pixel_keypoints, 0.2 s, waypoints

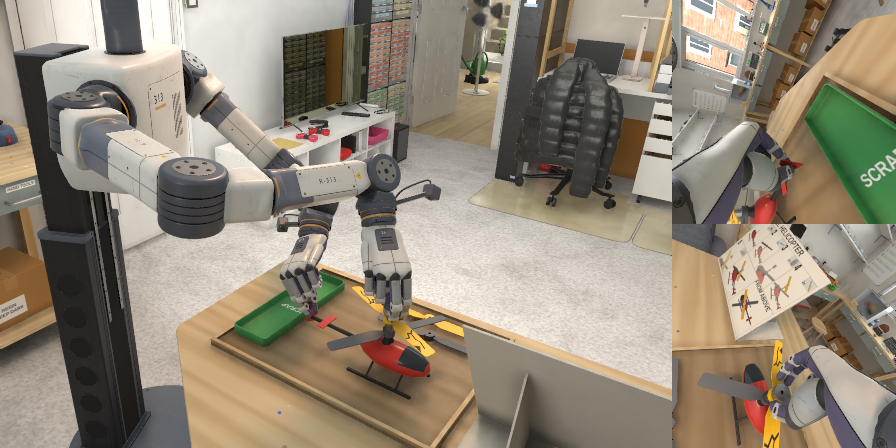R 96 139 1011, -2 90 43, 19 42 -89, 29, tips 15 25 124, 24 69 125, 6 69 126, -10 40 66, -22 39 59. L -49 162 1133, 31 95 3, 60 -22 77, 0, tips 16 -41 124, 16 -53 125, 6 -45 63, -10 -43 56, -22 -42 51. Base. Camera 1521, 3 -91 -42

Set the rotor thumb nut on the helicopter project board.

R559527502557609503551633499t500500500m500499500r500500500l500500500 L454536500t501489496i502513495m500500500r500500500l500500500 B500500500
